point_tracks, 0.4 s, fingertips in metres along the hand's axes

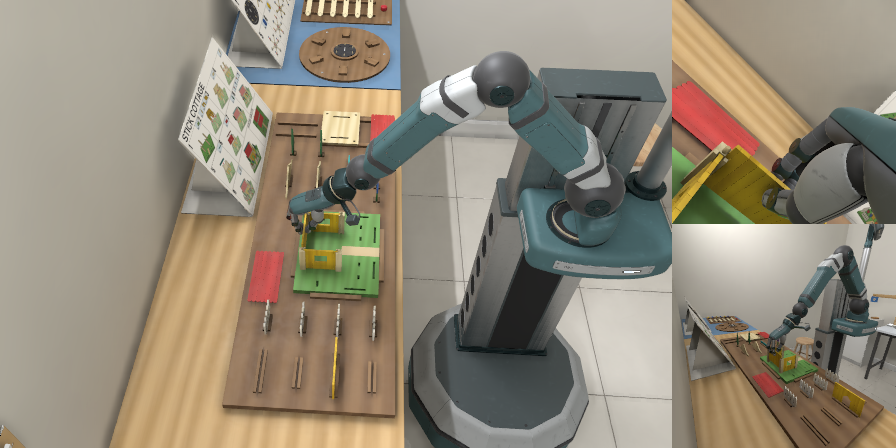R -76 10 1493, -10 60 79, -99 -14 -2, 0, tips 15 38 123, 22 52 125, 4 53 125. Base. Camera 1258, 1 -65 -76
0: (306.4, 195.1, 1.398)
1: (307.1, 227.9, 1.493)
2: (298.8, 226.7, 1.492)
3 thumb: (0.015, 0.038, 0.123)
4 index: (0.022, 0.052, 0.125)
5 middle: (0.004, 0.053, 0.125)
base: (0.000, 0.000, 0.000)

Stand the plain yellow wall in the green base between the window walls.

0: (306.9, 199.9, 1.411)
1: (307.5, 232.2, 1.506)
2: (299.2, 231.0, 1.505)
3 thumb: (0.016, 0.049, 0.120)
4 index: (0.020, 0.045, 0.122)
5 middle: (0.004, 0.050, 0.123)
